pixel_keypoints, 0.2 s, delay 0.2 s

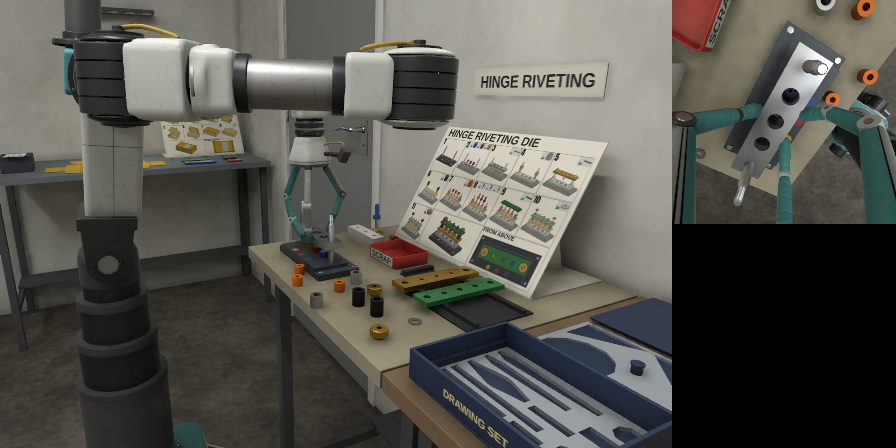R -50 21 1019, 1 96 27, -89 13 -43, 42, tips 0 -34 199, 20 13 198, -21 13 198. Base. Camera 356, 0 -96 -27

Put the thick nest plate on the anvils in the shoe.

R474447506486529503465533510t500519496i498487498m502487498 B500500500
